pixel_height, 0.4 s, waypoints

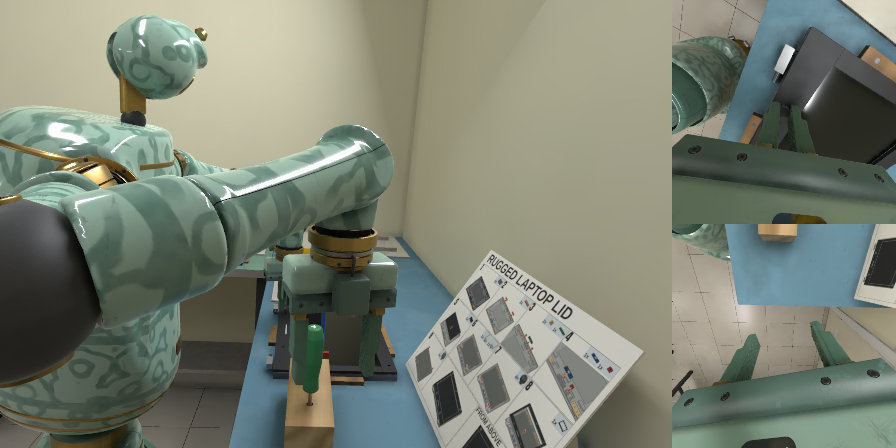R 15 252 443, 1 100 0, 95 -1 32, 66. L -92 443 1052, -1 100 0, 94 0 33, 12. Base. Camera 488, 2 21 98, 100 -7 0

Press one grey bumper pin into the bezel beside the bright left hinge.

R332365235500500500500 L285307038500500500488 B500500500
